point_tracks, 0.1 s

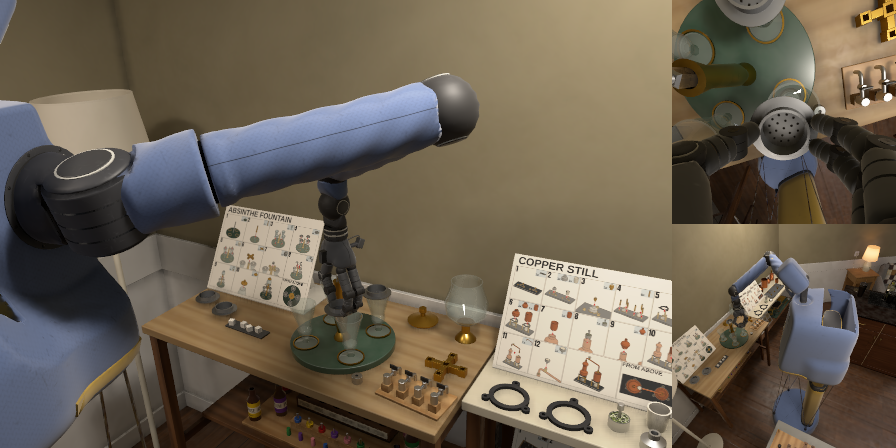R 10 198 1464, 6 94 35, 56 26 -79, 55, tips 0 -38 176, 15 39 178, -15 40 178. Base. Camera 891, -6 -93 -35
0: (336.3, 257.4, 1.422)
1: (331.0, 295.0, 1.494)
2: (347.3, 305.6, 1.435)
3: (0.000, -0.038, 0.176)
4: (0.015, 0.039, 0.178)
5: (-0.015, 0.040, 0.178)
base: (0.000, 0.000, 0.000)

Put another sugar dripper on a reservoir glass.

0: (337.7, 257.7, 1.422)
1: (334.1, 296.3, 1.487)
2: (347.2, 304.8, 1.440)
3: (0.000, -0.028, 0.174)
4: (0.015, 0.029, 0.176)
5: (-0.015, 0.031, 0.176)
base: (0.000, 0.000, 0.001)
